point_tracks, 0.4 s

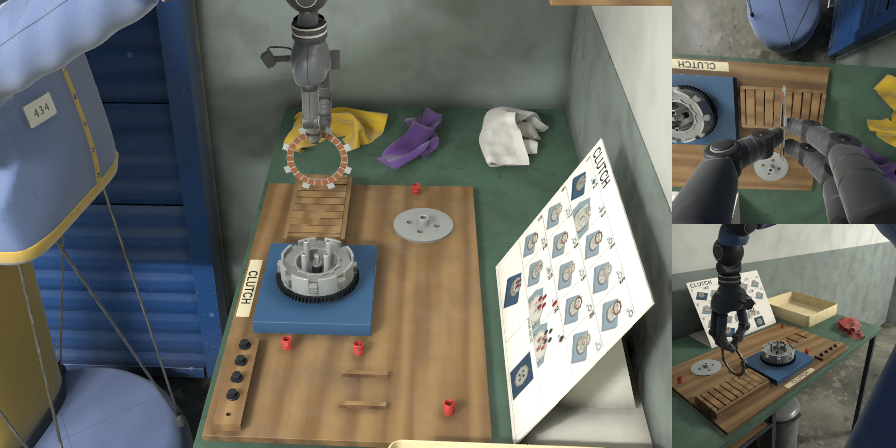R -37 -170 1709, 4 82 57, 8 -57 81, 0, tips 0 -10 176, 15 9 178, -15 9 178. Base. Camera 1805, -3 -83 -56
0: (310.8, 67.8, 1.640)
1: (313.9, 131.4, 1.701)
2: (315.1, 125.9, 1.717)
3: (0.000, -0.010, 0.176)
4: (0.015, 0.009, 0.178)
5: (-0.015, 0.009, 0.178)
base: (0.000, 0.000, 0.000)

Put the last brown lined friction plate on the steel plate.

0: (301.0, 54.7, 1.563)
1: (308.6, 111.3, 1.650)
2: (310.6, 102.9, 1.662)
3: (0.000, 0.007, 0.167)
4: (0.015, -0.004, 0.171)
5: (-0.015, -0.004, 0.171)
